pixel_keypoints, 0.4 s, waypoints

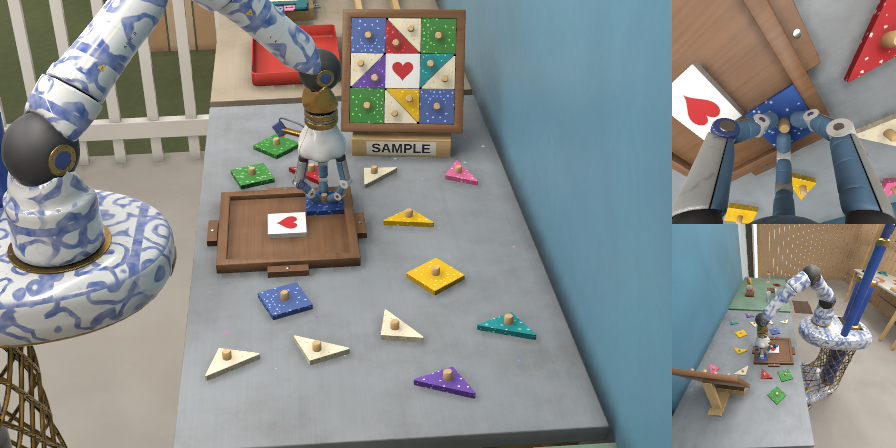R -23 -55 1891, 2 83 56, 86 -29 41, 18, tips 0 -16 145, 15 8 146, -15 9 145. Base. Camera 991, -2 -85 -53

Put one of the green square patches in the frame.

R480350496472439495492430497t500498500i500501500m499501501 B500500500
